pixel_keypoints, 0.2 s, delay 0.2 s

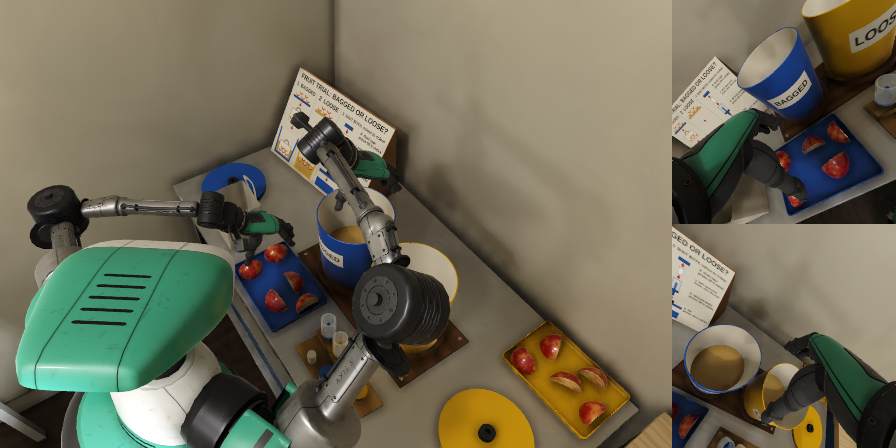R 54 -62 1010, 1 67 75, 82 -43 37, 96, tips 15 -12 123, 21 106 124, 4 106 125, -13 107 122, -28 104 102. L -161 67 1199, 2 66 75, -84 41 -35, 96, tips 15 12 123, 21 -106 124, 4 -106 125, -13 -107 122, -28 -104 102. Base. Camera 1898, 0 -65 -76

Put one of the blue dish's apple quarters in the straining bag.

R527385500t500500500i500500500m500500500r500500500l500500500 L427496504411561504453530504 B500500500
